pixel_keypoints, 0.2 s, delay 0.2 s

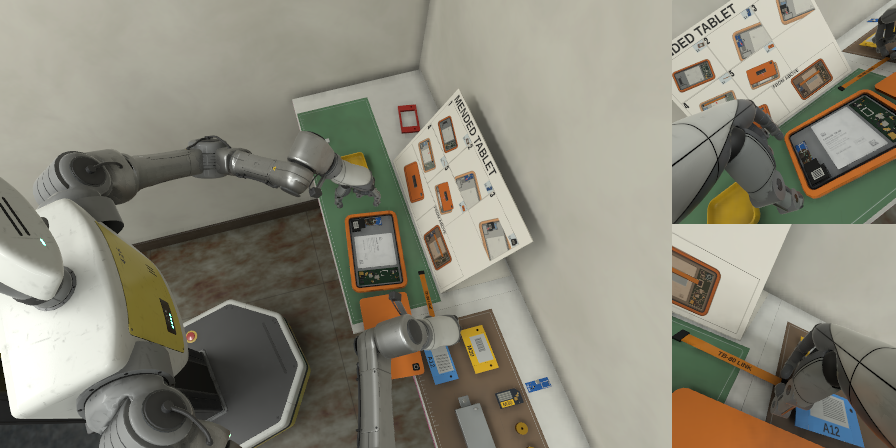R 248 258 1043, 6 29 95, 99 -12 -3, 2, tips 18 38 123, 19 63 124, 7 49 68, -11 46 61. L 59 -53 1107, 5 53 85, -99 10 0, 53, tips 11 -3 134, 16 -98 136, 6 -47 80, -11 -43 71. Base. Camera 1075, -6 -42 -91

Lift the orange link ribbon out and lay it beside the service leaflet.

R607648501594653501600652501t500499500i500501500m500500500r500500500 L521434524509477522533474522t502491495i500507496m500500500r500500500 B500500500
